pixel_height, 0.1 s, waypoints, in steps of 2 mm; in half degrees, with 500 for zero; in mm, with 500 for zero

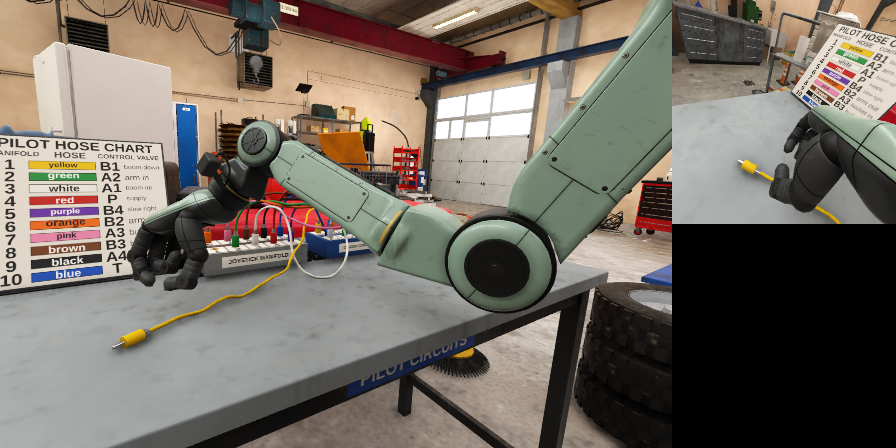R -254 193 472, -14 94 -30, -93 -1 37, 11, tips 22 35 128, 23 77 130, 8 53 90, -13 49 80. Camera 1100, 1 18 98, 100 -4 0

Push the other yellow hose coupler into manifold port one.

R157293452492501501501t500500501i499501500m500500500r500500499
